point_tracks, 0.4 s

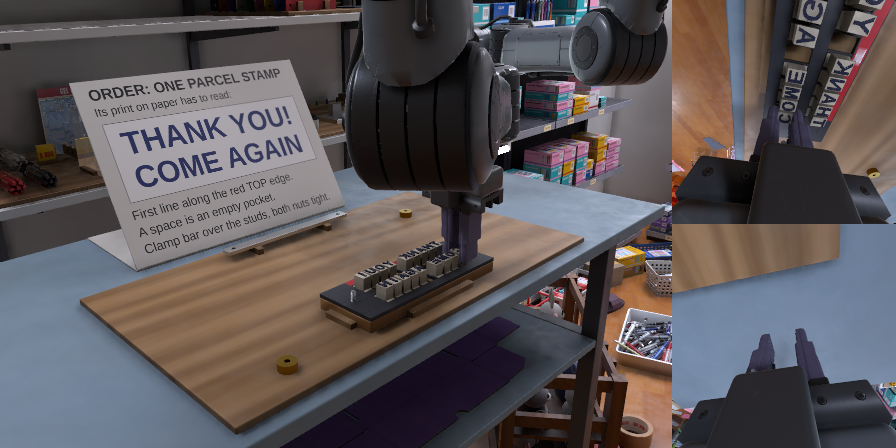R 251 -129 1203, 3 94 35, -68 -24 70, 28. L 170 34 847, 7 90 42, -68 -27 69, 15. Base. Camera 1177, -3 -94 -34
0: (467.6, 93.9, 1.162)
1: (475.0, 158.6, 1.186)
2: (454.5, 154.5, 1.220)
10: (461.2, 164.8, 0.796)
11: (449.4, 244.0, 0.859)
12: (470.4, 251.7, 0.835)
base: (0.000, 0.000, 0.000)

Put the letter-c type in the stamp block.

0: (467.4, 94.0, 1.162)
1: (474.8, 158.6, 1.186)
2: (454.3, 154.5, 1.220)
10: (463.5, 165.0, 0.809)
11: (453.8, 248.1, 0.857)
12: (465.8, 252.1, 0.843)
